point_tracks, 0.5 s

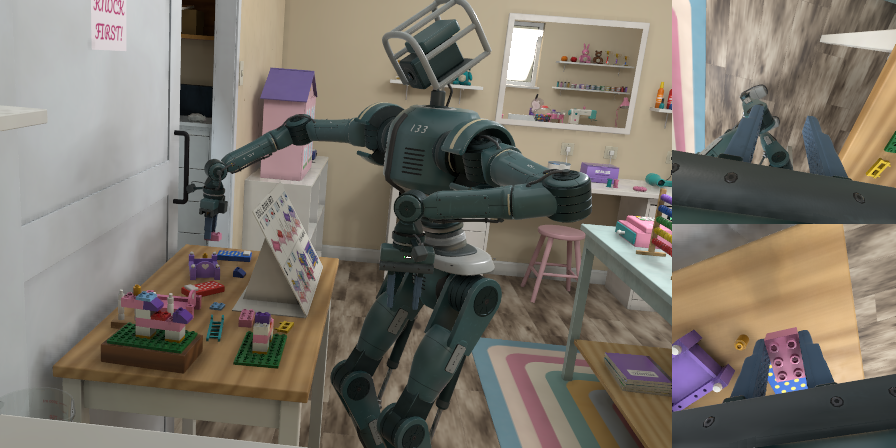R -403 31 2097, -14 96 26, 15 -23 96, 30. L 142 165 1391, -6 97 24, -100 -8 5, 42. Base. Camera 638, 8 -97 -24
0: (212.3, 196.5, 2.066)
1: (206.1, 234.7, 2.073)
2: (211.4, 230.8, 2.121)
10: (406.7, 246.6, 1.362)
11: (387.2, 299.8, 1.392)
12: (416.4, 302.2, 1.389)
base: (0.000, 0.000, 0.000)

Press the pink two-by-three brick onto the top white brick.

0: (217.4, 182.8, 2.060)
1: (215.5, 220.5, 2.081)
2: (217.5, 219.0, 2.100)
10: (406.7, 246.6, 1.362)
11: (387.2, 299.8, 1.392)
12: (416.4, 302.1, 1.389)
